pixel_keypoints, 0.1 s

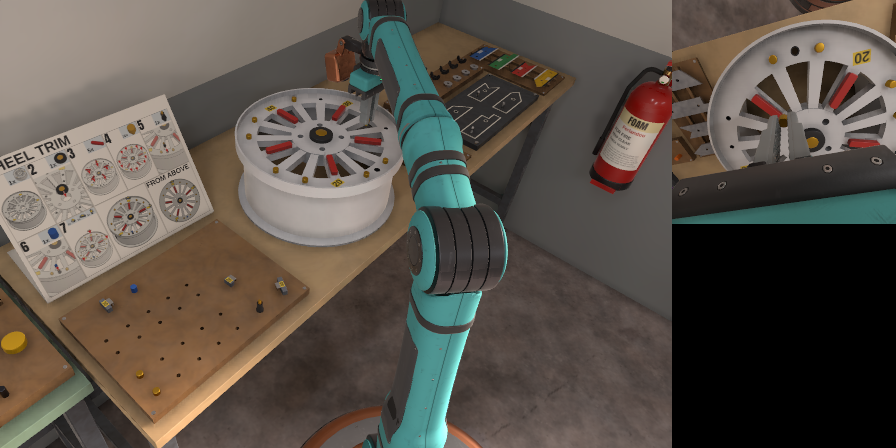R 71 -246 1222, -9 71 70, -65 49 -58, 11. Base. Camera 919, 8 -71 -70

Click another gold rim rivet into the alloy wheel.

R552256549548323543543327549 B500500500
